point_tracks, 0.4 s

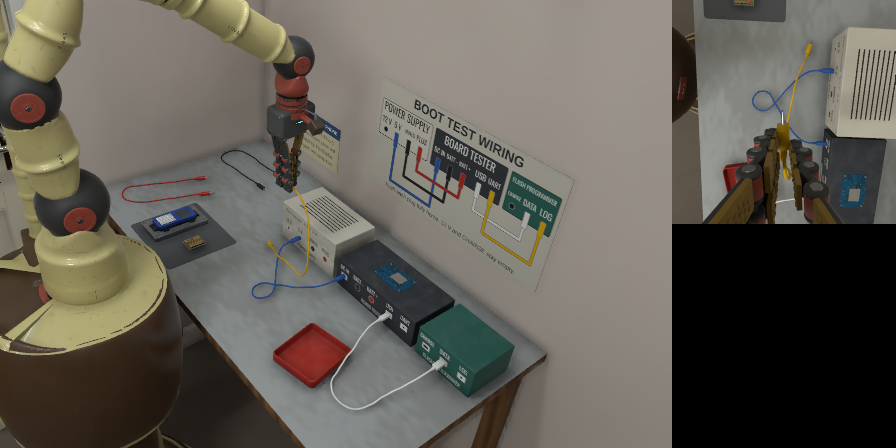R -103 -97 1387, -8 79 60, 72 -38 59, 10. Base. Camera 1065, 8 -80 -59
0: (289.4, 129.4, 1.315)
1: (282.2, 180.5, 1.378)
2: (292.6, 175.9, 1.396)
base: (0.000, 0.000, 0.000)

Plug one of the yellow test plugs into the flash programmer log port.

0: (314.1, 158.8, 1.230)
1: (306.7, 210.3, 1.298)
2: (316.0, 208.7, 1.305)
